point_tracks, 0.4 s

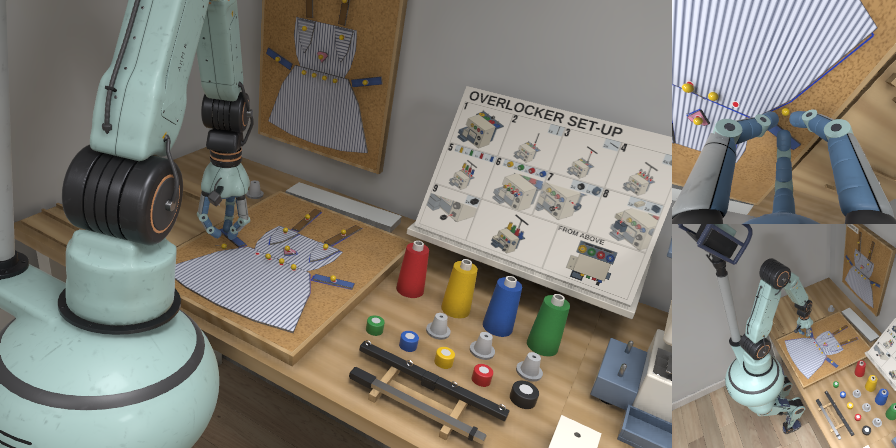R -223 12 1207, -9 87 48, -83 -34 44, 16, tips 0 -16 147, 14 8 147, -14 8 147. Base. Camera 668, 9 -87 -49
0: (224.8, 174.8, 1.149)
1: (231.1, 231.9, 1.199)
2: (217.8, 225.8, 1.215)
3: (0.000, -0.016, 0.147)
4: (0.014, 0.008, 0.147)
5: (-0.014, 0.008, 0.147)
base: (0.000, 0.000, 0.000)

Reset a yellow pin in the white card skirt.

0: (224.5, 176.7, 1.151)
1: (231.8, 232.8, 1.204)
2: (216.3, 228.1, 1.215)
3: (0.000, -0.017, 0.147)
